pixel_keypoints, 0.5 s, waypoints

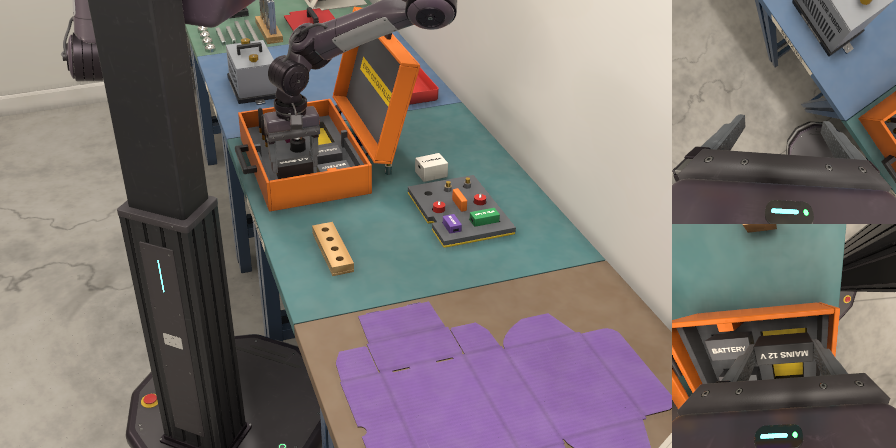R -91 -133 1853, 3 82 57, -96 18 -20, 77. L -448 -390 2090, 17 60 78, 91 21 -36, 110. Base. Camera 1817, -3 -82 -57

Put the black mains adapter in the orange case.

R456335500478404499439413500 L301206500 B500500500
